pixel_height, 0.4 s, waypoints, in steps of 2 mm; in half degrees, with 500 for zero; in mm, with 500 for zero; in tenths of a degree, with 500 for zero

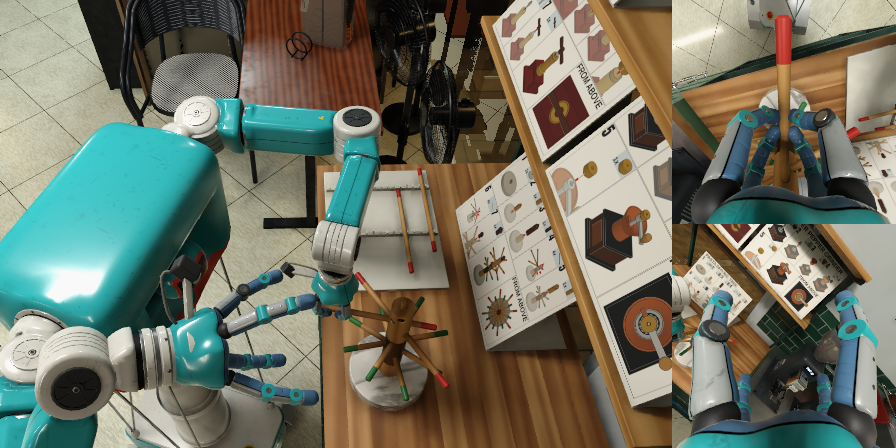R -37 564 282, 92 24 31, 30 8 -95, 126, tips 0 -73 123, 72 0 123, 0 72 123, -72 0 123. L 21 960 536, 1 100 1, -54 0 84, 13, tips 0 14 123, 13 0 123, 0 -13 122, -14 0 122. Base. Camera 2054, 2 79 61, 100 -2 0

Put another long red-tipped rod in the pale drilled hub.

R289333745 L359312547500500500487t500484491i478500487m500520488r520502488 B500500500
